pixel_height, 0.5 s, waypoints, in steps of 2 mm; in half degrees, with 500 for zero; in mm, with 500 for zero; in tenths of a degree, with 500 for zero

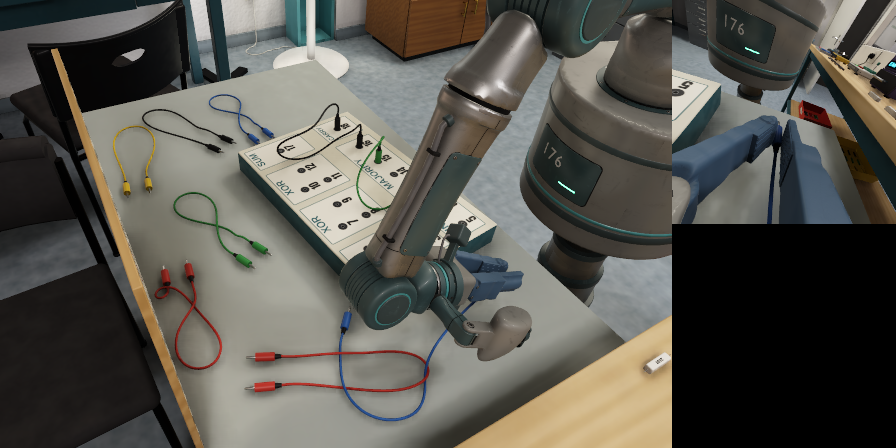R 276 581 488, 85 36 38, 44 -10 -89, 10. Base. Camera 1402, 2 70 72, 100 -3 0

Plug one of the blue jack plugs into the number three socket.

R512267422496500500490 B500500500
